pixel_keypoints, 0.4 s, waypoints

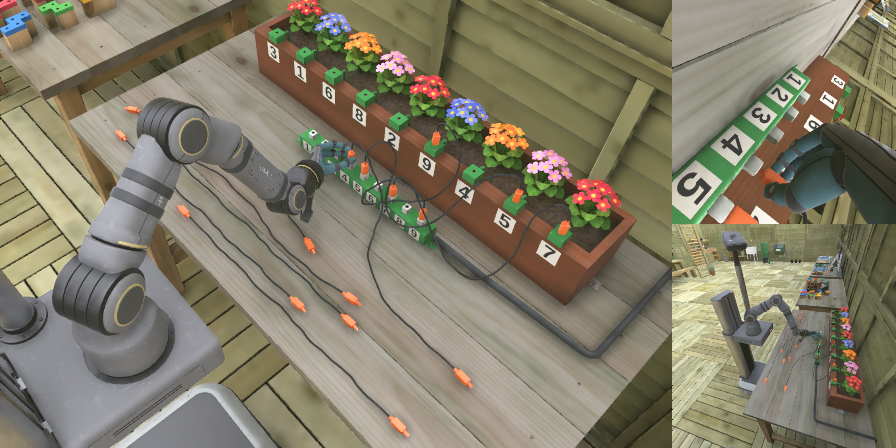R 27 -147 1323, 90 -15 42, -38 -73 57, 8, tips 12 28 104, 18 48 105, 3 48 105. Base. Camera 1035, 0 -61 -79

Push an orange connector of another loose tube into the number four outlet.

R463417508514412511511403507t505529486i499482492m501489494 B500500500
